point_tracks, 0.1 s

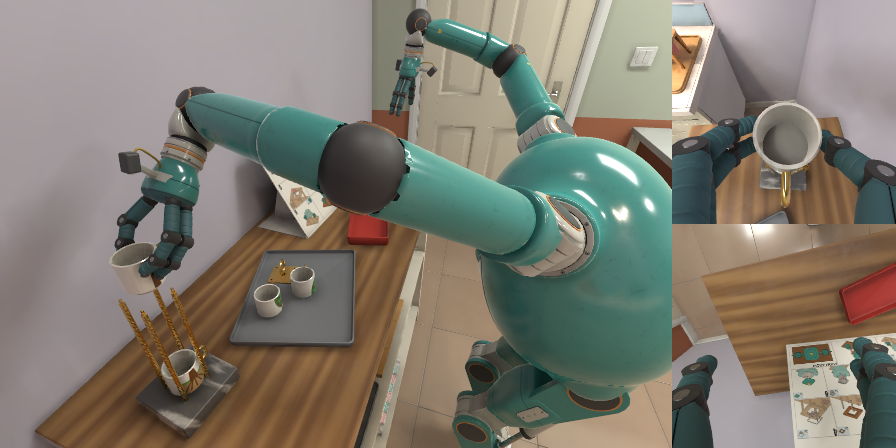R 223 -390 1104, -7 81 58, -50 48 -72, 126, tips 0 -75 146, 12 74 147, -12 74 147. L -271 51 465, -29 94 -18, -89 -20 42, 52, tips 0 38 145, 12 -31 147, -12 -31 147. Base. Camera 574, -5 -85 -53
0: (409.7, 65.0, 1.034)
1: (410.0, 99.7, 1.157)
2: (394.3, 109.8, 1.052)
3: (0.000, -0.075, 0.146)
4: (0.012, 0.074, 0.147)
5: (-0.012, 0.074, 0.147)
10: (172.5, 180.3, 0.486)
11: (123.3, 253.5, 0.480)
12: (156.5, 266.1, 0.449)
13: (0.000, 0.038, 0.145)
14: (0.012, -0.031, 0.147)
15: (-0.012, -0.031, 0.147)
base: (0.000, 0.000, 0.000)

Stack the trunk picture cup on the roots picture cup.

0: (409.9, 64.9, 1.034)
1: (410.1, 99.7, 1.157)
2: (394.5, 109.7, 1.052)
10: (168.1, 182.8, 0.485)
11: (121.4, 257.1, 0.476)
12: (147.5, 267.5, 0.451)
13: (0.000, 0.029, 0.144)
14: (0.012, -0.024, 0.146)
15: (-0.012, -0.025, 0.145)
